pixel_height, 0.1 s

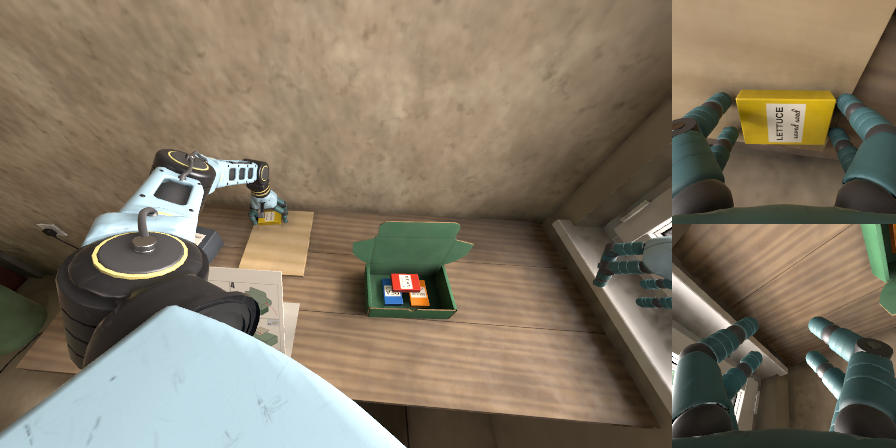R 499 394 197, 12 98 17, -80 -1 60, 44, tips 19 -30 131, 19 30 131, -19 30 131, -19 -30 131. L -240 678 598, 0 100 7, -100 0 -10, 93, tips 19 55 131, 19 -54 131, -19 -54 131, -19 54 131. Base. Head 40 50. Camera 704, 0 77 64, 100 0 0

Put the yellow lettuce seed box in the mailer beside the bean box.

R625281310500500500501t500500500i500501500m500499500r500500500 L269216026500500500489t500494500i500505500m500505500r500496500 B500500500 E499500
